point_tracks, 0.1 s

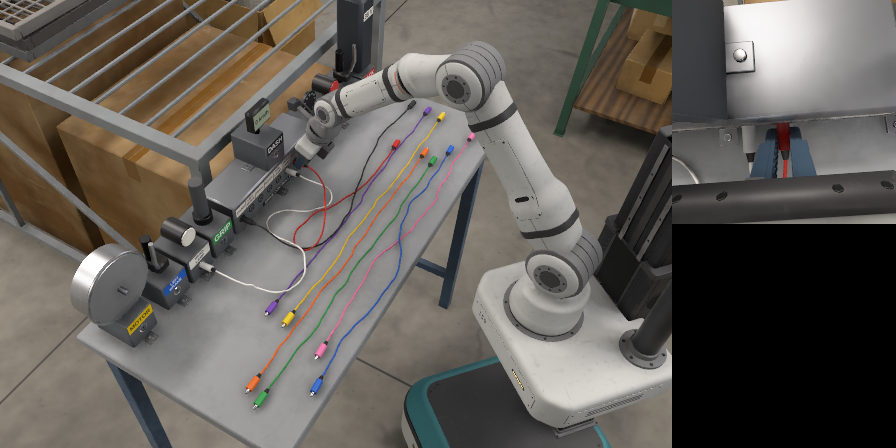R -86 -154 1571, -37 44 82, 51 -65 57, 12. Base. Camera 1956, 0 -67 -75
0: (317.1, 133.8, 1.473)
1: (296.8, 164.4, 1.562)
2: (303.8, 156.8, 1.580)
base: (0.000, 0.000, 0.000)

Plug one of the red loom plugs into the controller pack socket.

0: (317.4, 134.0, 1.472)
1: (296.1, 165.9, 1.559)
2: (305.2, 155.9, 1.583)
base: (0.000, 0.000, 0.001)
